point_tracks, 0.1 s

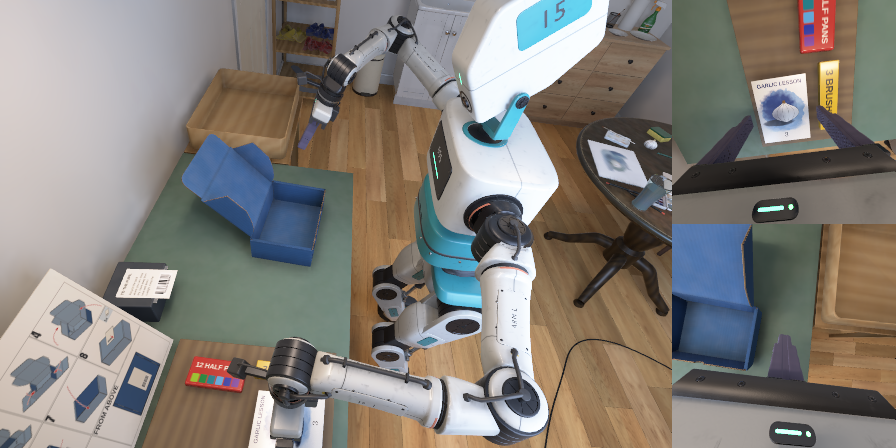R -100 -242 1082, -45 57 69, 9 -74 67, 0. L -90 366 685, -12 66 74, 5 -74 67, 119. Base. Camera 826, 11 -66 -74
0: (318.3, 112.1, 0.999)
1: (301.3, 145.0, 1.075)
2: (302.4, 141.1, 1.088)
10: (289.5, 395.0, 0.596)
11: (292.6, 376.5, 0.732)
12: (282.9, 456.5, 0.639)
base: (0.000, 0.000, 0.000)

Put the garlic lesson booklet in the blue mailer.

0: (318.3, 112.1, 0.999)
1: (301.3, 145.0, 1.075)
2: (302.3, 141.1, 1.088)
10: (289.4, 399.7, 0.614)
11: (292.3, 381.4, 0.749)
12: (283.0, 458.5, 0.658)
